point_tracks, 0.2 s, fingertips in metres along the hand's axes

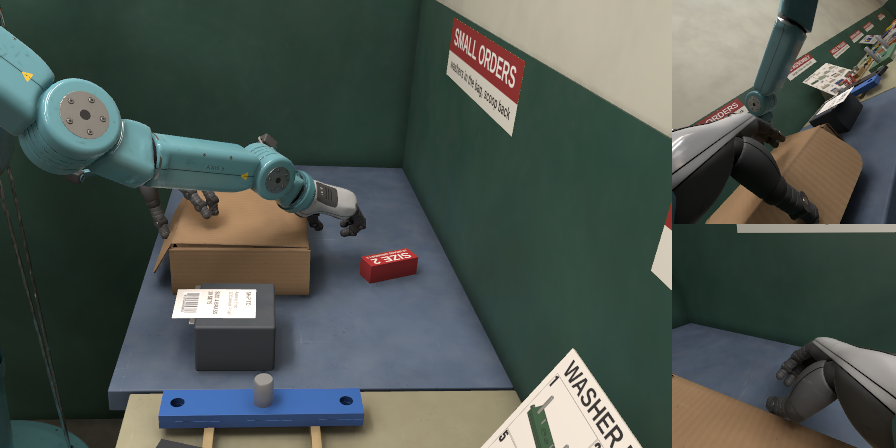R -8 2 1159, -5 46 88, 100 1 6, 28, tips 15 27 124, 21 69 125, 4 69 125. L -242 -5 1094, 45 89 10, -75 32 58, 96, tips 16 10 124, 21 -100 125, 4 -101 125. Base. Camera 561, 7 -90 -42
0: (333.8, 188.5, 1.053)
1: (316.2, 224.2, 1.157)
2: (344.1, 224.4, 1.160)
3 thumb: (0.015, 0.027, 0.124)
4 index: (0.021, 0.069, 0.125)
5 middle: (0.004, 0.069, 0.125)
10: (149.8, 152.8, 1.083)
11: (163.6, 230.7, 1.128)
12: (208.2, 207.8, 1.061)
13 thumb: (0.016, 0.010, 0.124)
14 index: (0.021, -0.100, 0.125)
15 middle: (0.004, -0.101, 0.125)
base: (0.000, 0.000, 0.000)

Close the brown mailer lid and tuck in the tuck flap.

0: (330.4, 191.2, 1.055)
1: (308.2, 226.8, 1.160)
2: (346.3, 227.1, 1.163)
3 thumb: (0.013, 0.009, 0.125)
4 index: (0.021, 0.068, 0.125)
10: (156.3, 147.0, 1.081)
11: (174.9, 223.4, 1.122)
12: (212.7, 202.3, 1.062)
13 thumb: (0.004, -0.017, 0.126)
14 index: (0.021, -0.101, 0.125)
